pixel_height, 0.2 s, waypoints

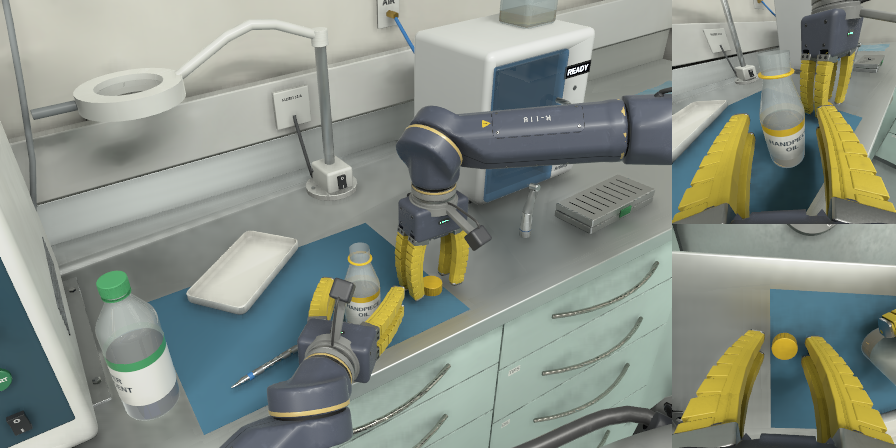R 113 567 713, 0 100 -1, -90 0 -44, 51. L 3 528 642, 28 12 95, 96 0 -28, 80. Camera 581, -4 53 85, 100 7 0

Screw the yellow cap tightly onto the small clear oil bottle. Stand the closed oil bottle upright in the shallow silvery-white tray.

R430284009500500500460 L363292052500500500460
